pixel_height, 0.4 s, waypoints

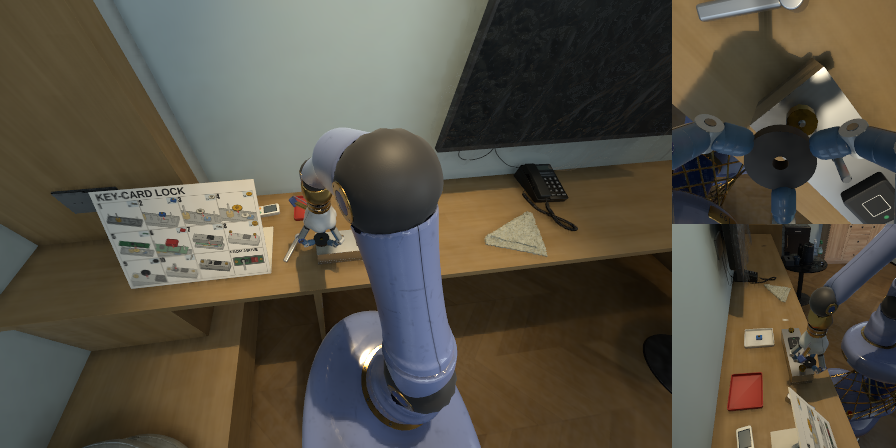R -42 593 418, 0 100 1, 89 -1 46, 41, tips 0 -31 133, 23 14 132, -24 14 132. Camera 701, 0 78 63, 100 0 0

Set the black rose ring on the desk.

R302257045500498500486t500501500i497499498m503498498
